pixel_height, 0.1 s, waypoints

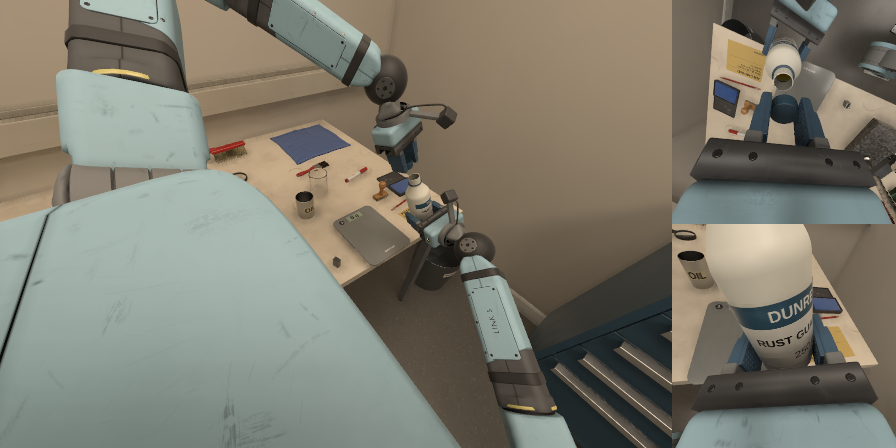R 232 427 451, -39 20 90, 83 -34 44, 57. L 157 274 459, 39 92 -3, -68 27 -68, 30. Camera 577, 0 72 69, 100 0 0

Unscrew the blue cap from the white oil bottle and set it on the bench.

R419211152500498502491 L375154299524543507470
